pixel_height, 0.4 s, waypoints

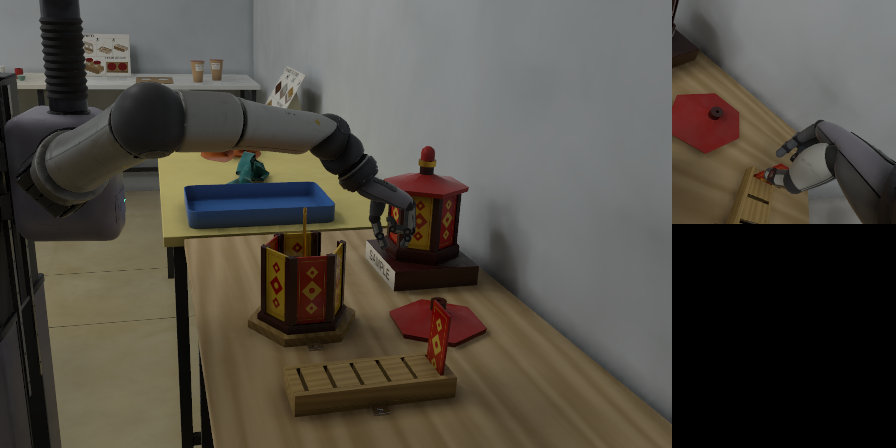R 106 359 1012, 8 100 0, 100 -8 -4, 9, tips 12 24 105, 13 55 106, 5 36 62, -8 34 55. Base. Camera 564, 1 31 95, 100 -4 0

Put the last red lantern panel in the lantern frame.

R442282171500472500501t500500500i500501500m500500500r500500500 B500500500
